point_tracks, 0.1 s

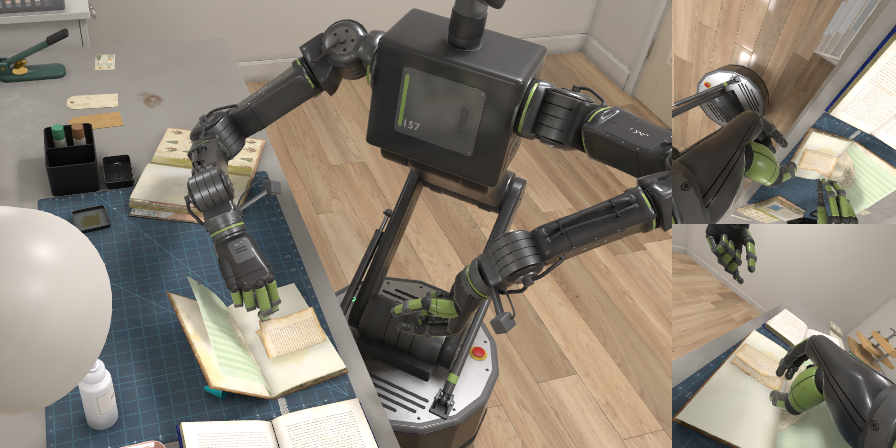R -121 145 1280, 13 84 52, 47 41 -78, 20, tips 14 20 125, 22 54 121, 4 57 119, -10 41 60, -21 40 55. L 108 153 1211, -95 13 29, -30 -66 -69, 14, tips 15 -27 124, 15 -67 125, 7 -43 74, -10 -40 66, -22 -39 59. Camera 1024, 8 -75 -65
0: (250.7, 250.1, 1.217)
1: (259.4, 302.3, 1.295)
2: (268.9, 314.0, 1.264)
3: (0.014, 0.020, 0.125)
4: (0.022, 0.054, 0.121)
5: (0.004, 0.057, 0.119)
6: (-0.010, 0.041, 0.060)
7: (-0.021, 0.040, 0.055)
10: (476.7, 311.3, 1.175)
11: (399.5, 312.1, 1.199)
12: (404.6, 324.1, 1.222)
13: (0.015, -0.027, 0.124)
14: (0.015, -0.067, 0.125)
15: (0.007, -0.043, 0.074)
16: (-0.010, -0.040, 0.066)
17: (-0.022, -0.039, 0.059)

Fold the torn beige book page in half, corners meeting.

0: (247.5, 241.8, 1.227)
1: (260.9, 298.6, 1.295)
2: (268.6, 307.2, 1.265)
4: (0.022, 0.049, 0.119)
5: (0.004, 0.052, 0.117)
10: (474.7, 309.0, 1.169)
11: (397.7, 309.1, 1.199)
12: (403.0, 323.7, 1.218)
13: (0.015, -0.026, 0.124)
17: (-0.021, -0.039, 0.060)
